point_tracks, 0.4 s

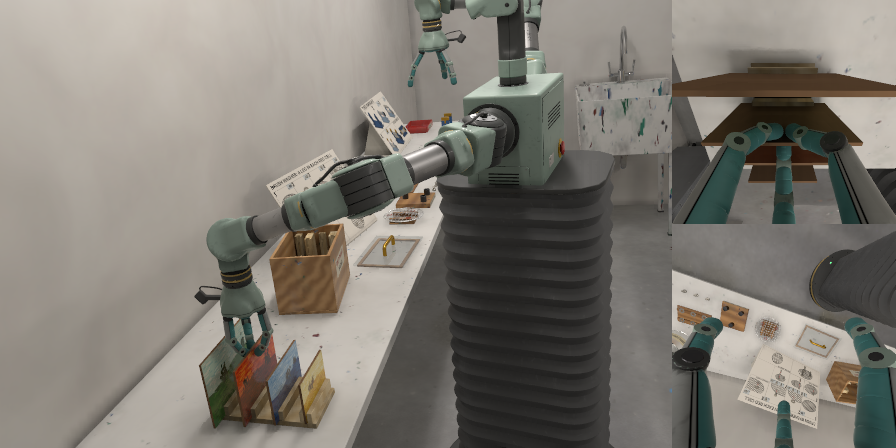R 317 -457 2022, 13 93 34, -47 36 -81, 142, tips 0 -82 147, 71 41 147, -71 41 147. L -171 252 1296, 13 93 34, -22 -31 92, 7, tips 0 11 147, 9 -5 147, -11 -7 148. Base. Camera 786, -13 -93 -34
0: (432.1, 39.4, 1.981)
1: (443.6, 74.1, 2.087)
2: (426.1, 83.1, 1.956)
3: (0.000, -0.082, 0.147)
4: (0.071, 0.041, 0.147)
5: (-0.071, 0.041, 0.147)
10: (239.8, 294.6, 1.255)
11: (250.0, 344.2, 1.309)
12: (251.3, 350.6, 1.284)
13: (0.000, 0.011, 0.147)
14: (0.009, -0.005, 0.147)
15: (-0.011, -0.007, 0.148)
base: (0.000, 0.000, 0.000)

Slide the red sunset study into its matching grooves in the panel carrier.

10: (239.8, 294.8, 1.255)
11: (249.9, 344.4, 1.309)
12: (251.3, 350.9, 1.284)
13: (0.000, -0.010, 0.135)
14: (-0.017, 0.010, 0.128)
15: (0.015, 0.009, 0.128)
